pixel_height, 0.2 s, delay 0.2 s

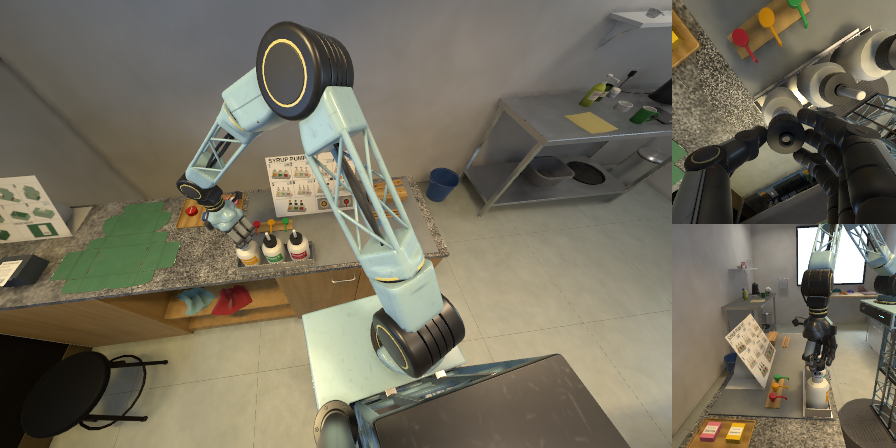R -375 725 461, 5 100 -2, 88 -6 -46, 46, tips 0 -33 175, 30 25 177, 0 36 178, -30 25 177. Base. Camera 941, 0 81 58, 100 0 0

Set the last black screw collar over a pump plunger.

R238236205500500500485t500508498i500500500m500487497r500500500 B500500500
